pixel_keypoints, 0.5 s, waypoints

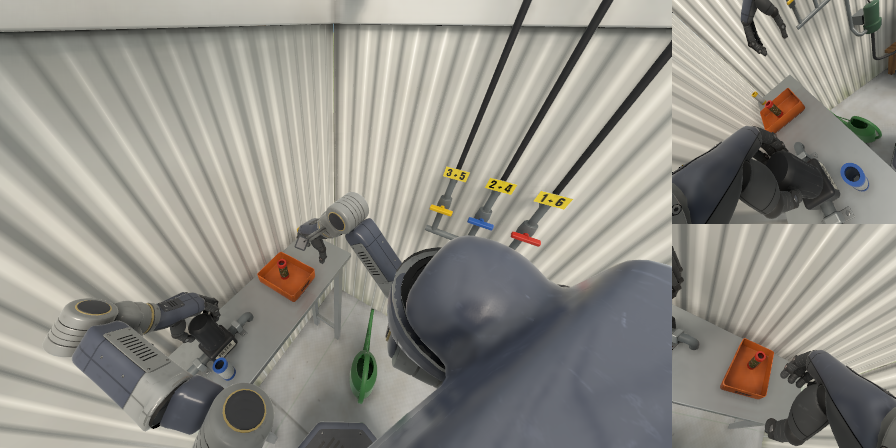R -66 81 648, 0 74 68, -69 -49 53, 60, tips 15 9 124, 21 84 125, 4 84 125, -13 84 122, -28 87 109. L -339 261 569, -1 74 68, -55 56 -62, 48, tips 16 -16 124, 22 -78 125, 4 -78 125, -13 -72 121, -28 -74 109. Base. Camera 722, 0 -74 -68

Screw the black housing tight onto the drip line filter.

R473494500t500500500i500500500m500501500r500500500l500500500 L344616500355661516377641485t500476495i499514498m500507499r500500500l500500500 B500500500
